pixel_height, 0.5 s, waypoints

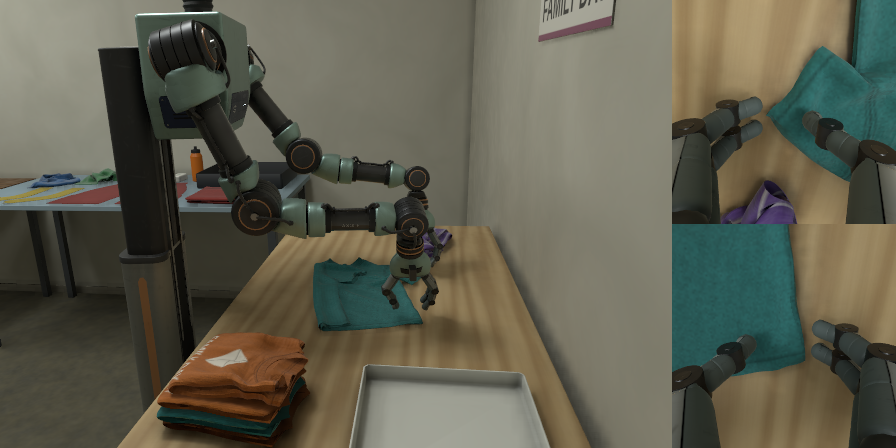R 158 521 1125, 5 95 30, 100 -6 1, 50, tips 0 -34 145, 12 33 147, -12 33 147. L 225 521 1389, 4 98 -20, -100 4 -1, 35, tips 0 25 144, 12 -27 145, -12 -27 145. Base. Camera 565, -1 28 96, 100 3 0

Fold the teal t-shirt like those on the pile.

R409311019500500500501t500500500m500500500 L420269019501500500507t500505502i500498501m500498501 B500500500
